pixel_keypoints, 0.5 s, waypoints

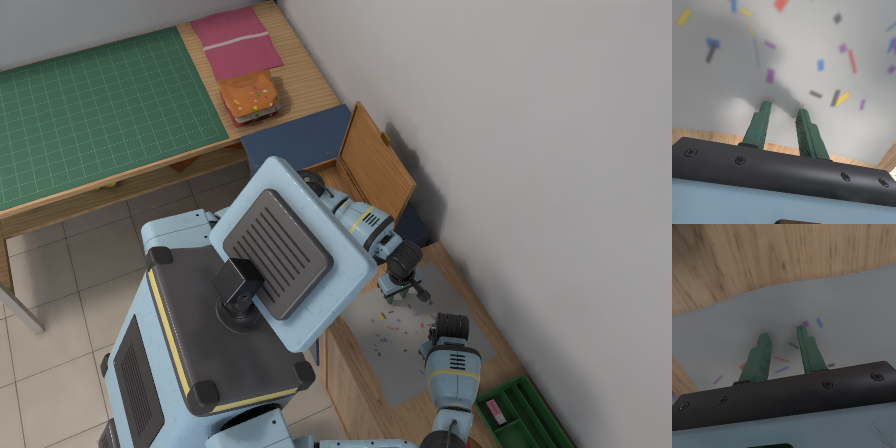R 262 355 1483, -1 56 83, -90 36 -25, 32. L 167 201 1590, -1 56 83, -89 37 -26, 32. Base. Camera 1445, 1 -56 -83

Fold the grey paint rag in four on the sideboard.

R606678504607697504591710504 L563577504551613504567602504 B500500500
